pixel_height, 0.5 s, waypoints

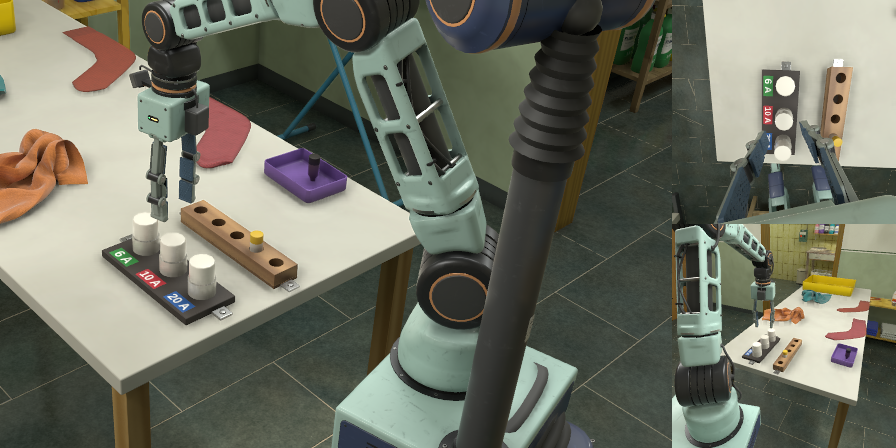R -187 748 1229, -2 100 1, 48 0 88, 56. Base. Camera 897, 4 53 84, 100 -8 0

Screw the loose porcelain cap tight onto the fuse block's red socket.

done
